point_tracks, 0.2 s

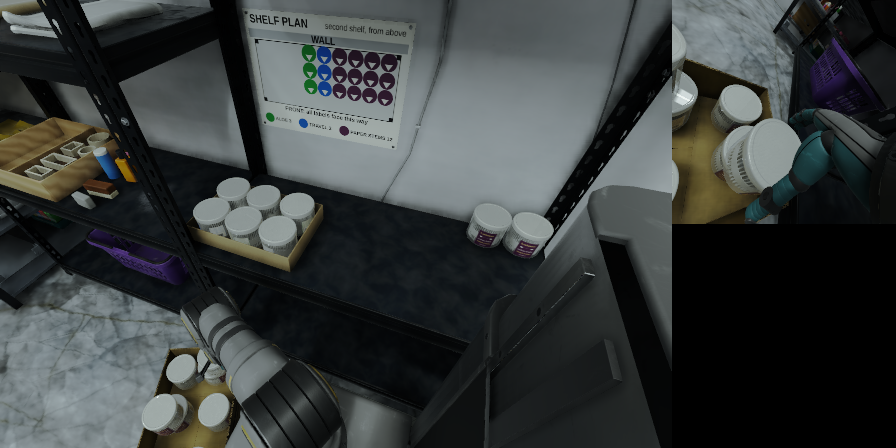R -401 425 1009, 0 71 71, -76 -46 46, 81, tips 12 -24 96, 18 102 96, 3 102 98. Base. Head -69 45. Camera 1181, 0 -71 -71
0: (200.0, 337.6, 0.924)
1: (220.6, 364.4, 0.986)
2: (202.7, 344.2, 1.032)
3: (0.012, -0.024, 0.096)
4: (0.018, 0.102, 0.096)
5: (0.003, 0.102, 0.098)
base: (0.000, 0.000, 0.000)
head: (-1.212, 0.785)

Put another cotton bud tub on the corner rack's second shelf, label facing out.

0: (201.1, 339.2, 0.931)
1: (221.4, 365.7, 0.993)
2: (203.6, 345.5, 1.039)
3: (0.012, -0.020, 0.098)
4: (0.018, 0.097, 0.100)
5: (0.003, 0.097, 0.101)
head: (-1.210, 0.786)
